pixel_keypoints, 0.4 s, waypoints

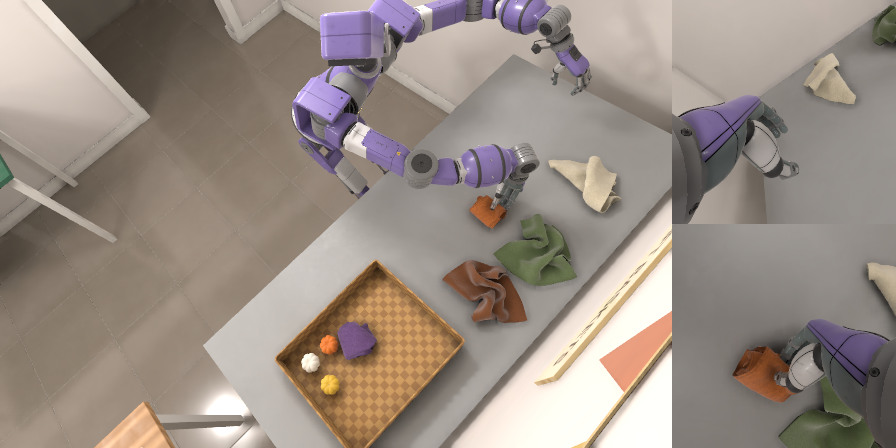R 517 -59 1342, -32 81 50, 61 -23 76, 9, tips 16 36 123, 21 60 125, 4 61 124, -13 58 122. L 749 -450 1350, 19 41 89, -72 -56 42, 52, tips 14 -13 124, 21 -80 125, 4 -80 126, -13 -81 122. Base. Camera 1311, -19 -41 -89

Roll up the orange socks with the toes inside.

R677424495656471504658469498t499498500i500501500m500502500r500505500 L738252500t500499500i500500500m500501500r500500500 B500500500
